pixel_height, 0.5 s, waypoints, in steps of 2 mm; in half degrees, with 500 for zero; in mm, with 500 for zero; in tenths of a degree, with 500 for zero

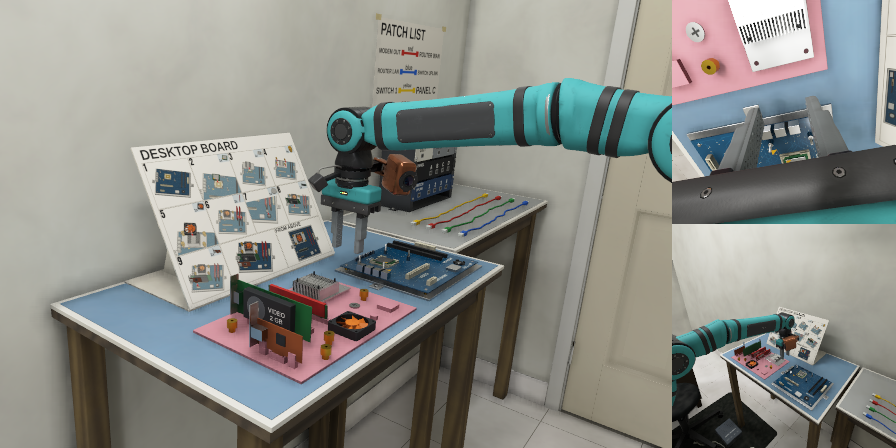R 42 339 1043, 0 100 0, -80 0 60, 42. Base. Camera 1225, 2 28 96, 100 -6 0

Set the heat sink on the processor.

R316251445500499500500 B500500500
